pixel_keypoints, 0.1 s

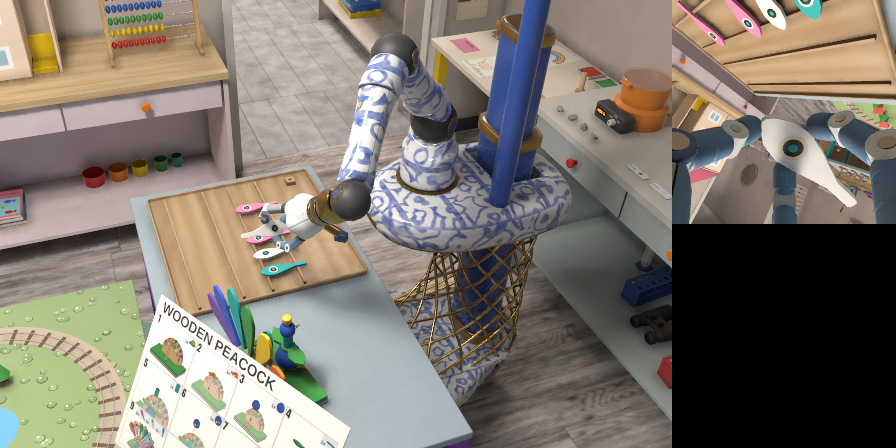R -124 4 1514, -60 18 78, -63 50 -60, 36, tips 0 -26 146, 24 13 147, -22 13 146. Base. Camera 1140, 2 -78 -62

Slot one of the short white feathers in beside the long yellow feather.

R484496485449501478441523484t500503499i491495497m507499498
